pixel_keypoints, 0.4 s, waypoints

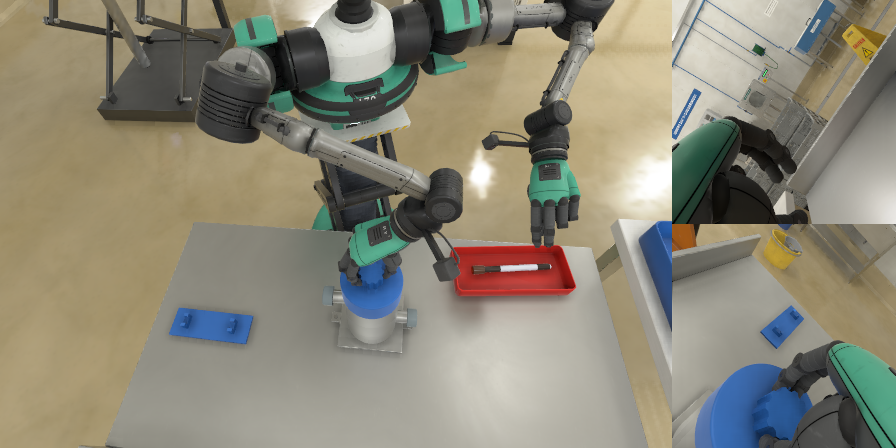R 66 93 662, 9 55 83, -99 13 2, 36, tips 16 22 124, 24 72 125, 6 73 125, -10 43 56, -22 41 51. L 392 21 690, 22 90 37, 40 -43 81, 32, tips 15 -23 125, 24 -70 125, 6 -70 125, -10 -40 66, -22 -39 59. Base. Camera 870, -8 -54 -83

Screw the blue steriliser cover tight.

R534524505543584492526564517t501526492i498487497m500488496r500500500l501499501 L703425500703505503704525496t500500500m500500500r500500499l500500500 B500500500
